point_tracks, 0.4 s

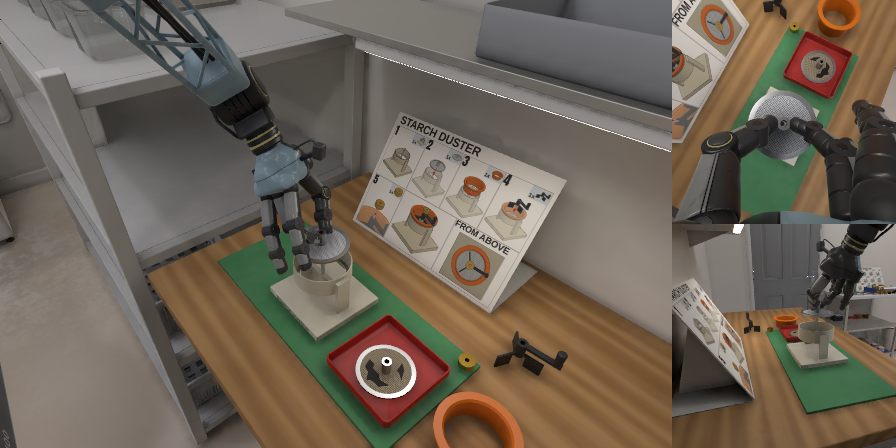R -33 12 789, 47 82 33, -46 55 -70, 13, tips 0 -19 175, 30 97 176, 0 16 177, -30 95 176. Camera 686, 0 -79 -61
0: (284.6, 174.1, 0.750)
1: (321.6, 224.4, 0.801)
2: (313.1, 234.2, 0.778)
3: (0.000, -0.019, 0.175)
4: (0.030, 0.097, 0.176)
5: (0.000, 0.016, 0.177)
6: (-0.030, 0.095, 0.176)

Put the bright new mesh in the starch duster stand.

0: (285.4, 177.7, 0.755)
1: (320.5, 229.2, 0.802)
2: (315.3, 235.3, 0.788)
3: (0.000, -0.011, 0.172)
5: (0.000, 0.005, 0.173)
